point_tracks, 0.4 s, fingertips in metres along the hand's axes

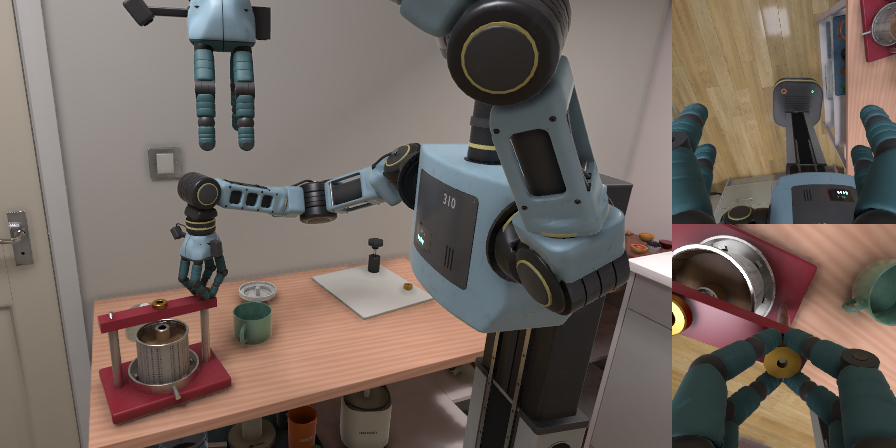R -285 142 1041, -5 95 32, 56 -24 80, 1, tips 19 -9 130, 19 8 130, -19 7 130, -19 -9 131. L -121 -105 526, -4 95 32, -24 -32 91, 112, tips 19 66 131, 19 -66 131, -19 -66 131, -19 66 131. Base. Camera 1490, 5 -95 -32
0: (200.4, 236.5, 1.002)
1: (199.0, 290.5, 1.032)
2: (206.4, 287.1, 1.049)
3 thumb: (0.019, -0.009, 0.130)
4 index: (0.019, 0.008, 0.130)
5 middle: (-0.019, 0.007, 0.130)
6 ring: (-0.019, -0.009, 0.131)
10: (220.2, 6.1, 0.487)
11: (221.8, 118.9, 0.586)
12: (226.0, 136.0, 0.465)
13 thumb: (0.019, 0.066, 0.131)
14 index: (0.019, -0.066, 0.131)
15 middle: (-0.019, -0.066, 0.131)
16 ring: (-0.019, 0.066, 0.131)
base: (0.000, 0.000, 0.000)

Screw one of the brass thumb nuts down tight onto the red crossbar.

0: (200.7, 236.5, 1.002)
1: (197.6, 292.0, 1.025)
2: (208.4, 285.5, 1.056)
3 thumb: (0.019, -0.016, 0.130)
4 index: (0.019, 0.017, 0.130)
5 middle: (-0.019, 0.016, 0.131)
6 ring: (-0.019, -0.017, 0.131)
10: (220.7, 6.1, 0.487)
11: (222.0, 118.9, 0.586)
12: (226.2, 136.0, 0.465)
